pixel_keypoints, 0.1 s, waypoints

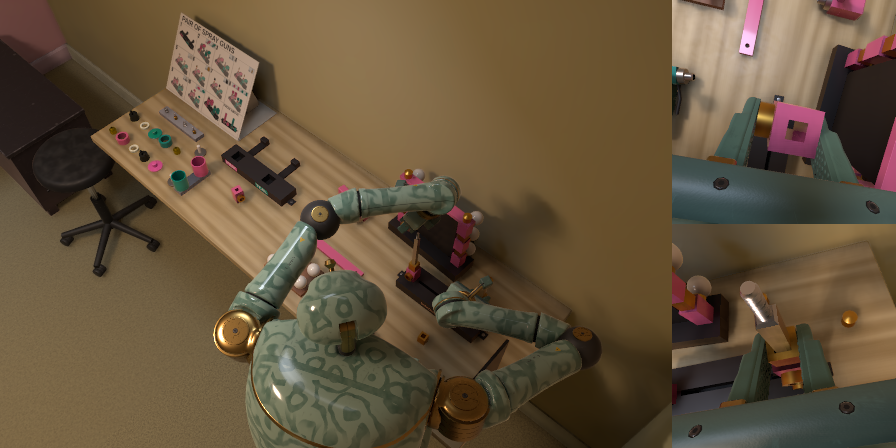R 381 191 1658, 53 -5 84, 73 54 -42, 23. L 192 -2 1662, -26 31 91, 70 -59 40, 40. Base. Camera 1641, -3 -59 -81

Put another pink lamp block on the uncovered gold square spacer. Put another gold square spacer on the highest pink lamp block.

R627617501633597503652616499 L589474500578489499565505501 B499500500
